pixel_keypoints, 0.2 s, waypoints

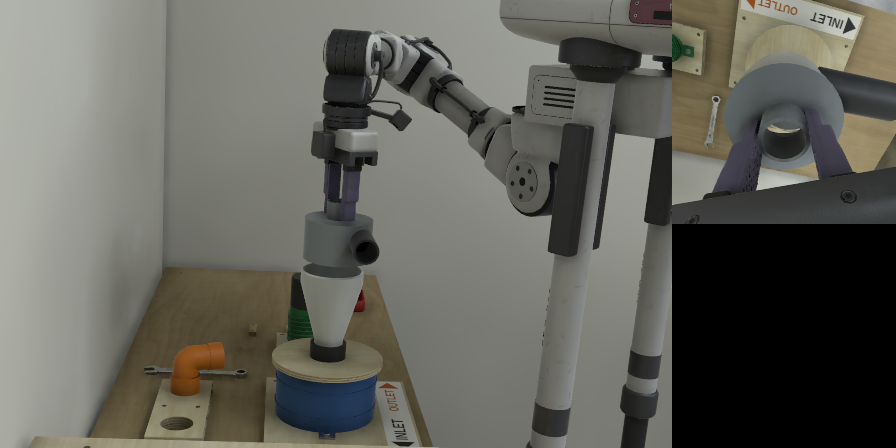R 5 -22 1400, -7 97 23, 50 23 -83, 37. Base. Camera 613, 6 -97 -22

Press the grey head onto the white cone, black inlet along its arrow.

R511357495502478485509483506 B501500500
